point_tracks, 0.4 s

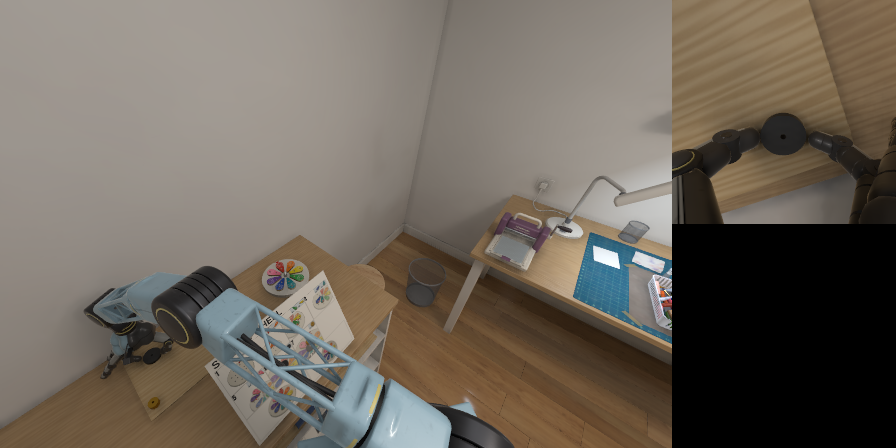R -640 453 934, 0 78 62, -94 21 -27, 57, tips 0 -40 164, 30 125 157, 0 40 167, -30 123 159. Base. Camera 1756, 0 -78 -63
0: (134.3, 335.8, 0.859)
1: (162.6, 350.0, 0.945)
2: (137.6, 357.7, 0.924)
3: (0.000, -0.040, 0.164)
4: (0.030, 0.125, 0.157)
5: (0.000, 0.040, 0.167)
6: (-0.030, 0.123, 0.159)
base: (0.000, 0.000, 0.000)

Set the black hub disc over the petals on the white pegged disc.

0: (136.0, 337.0, 0.866)
1: (162.0, 351.7, 0.949)
2: (140.9, 358.2, 0.931)
3: (0.000, -0.036, 0.158)
5: (0.000, 0.031, 0.160)
6: (-0.030, 0.125, 0.157)
